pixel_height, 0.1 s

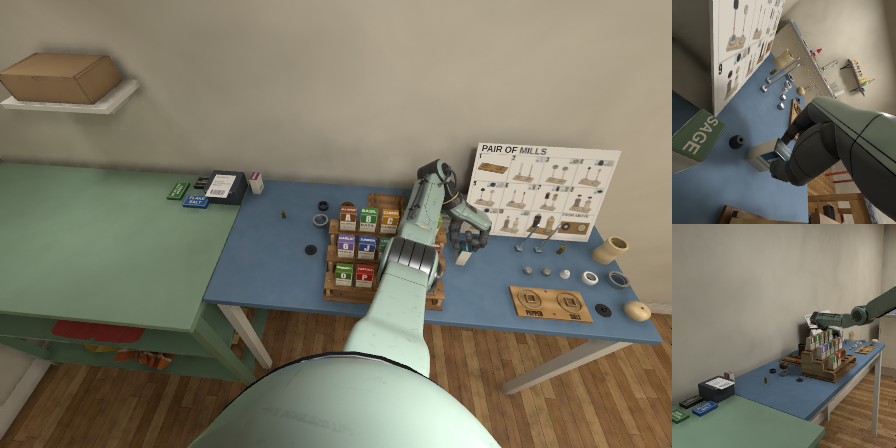R 397 734 522, 5 94 -33, 97 -12 -21, 18, tips 20 30 148, 20 81 150, 8 53 89, -14 48 79. Base. Head 5 50. Camera 808, 0 77 64, 100 0 0

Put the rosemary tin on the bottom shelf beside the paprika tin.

R465246068500500500495t499502500i500496500m500500500r500501500 B500500500
